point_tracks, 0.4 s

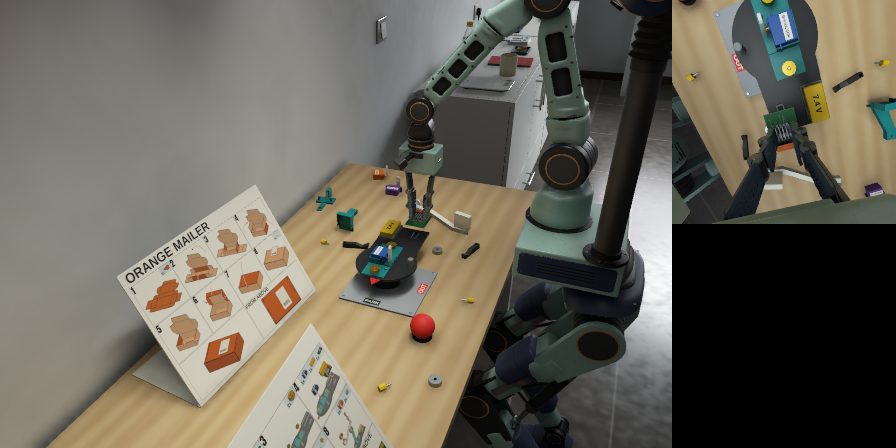R 215 -33 1497, 5 86 51, -88 -20 43, 23. Base. Camera 865, -4 -86 -50
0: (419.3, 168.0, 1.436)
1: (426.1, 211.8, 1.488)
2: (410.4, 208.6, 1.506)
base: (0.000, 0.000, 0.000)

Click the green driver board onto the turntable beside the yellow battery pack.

0: (415.4, 175.5, 1.429)
1: (418.2, 218.6, 1.485)
2: (410.7, 217.2, 1.493)
